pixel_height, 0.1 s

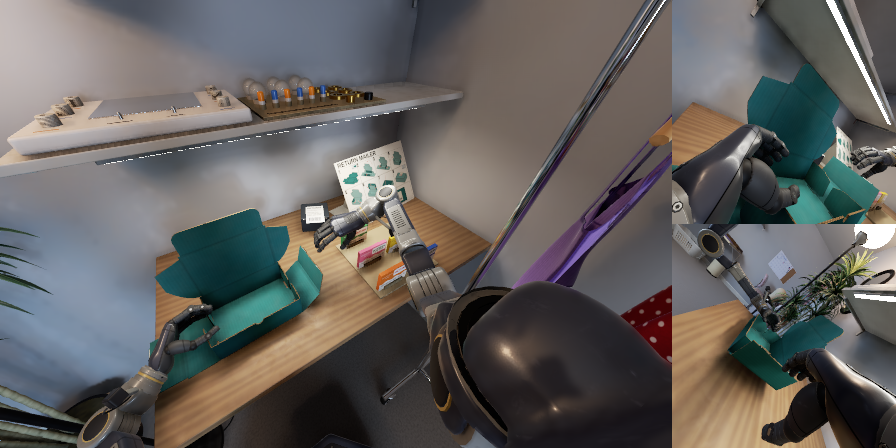R -15 526 516, -45 89 -1, -79 -40 -46, 79, tips 15 0 124, 21 94 125, 4 95 125, -12 95 121, -28 96 107. L -329 563 290, 78 16 60, 53 33 -78, 42, tips 14 -18 124, 21 -76 125, 4 -76 125, -12 -76 122, -27 -77 109. Base. Camera 652, 0 64 77, 100 0 0

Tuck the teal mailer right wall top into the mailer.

R330252099499499502493t500503500i500497500m500496500r500495500l500497501 L211321074494500496505t492505499i500499500m500500500r494496500l500500500 B500500500
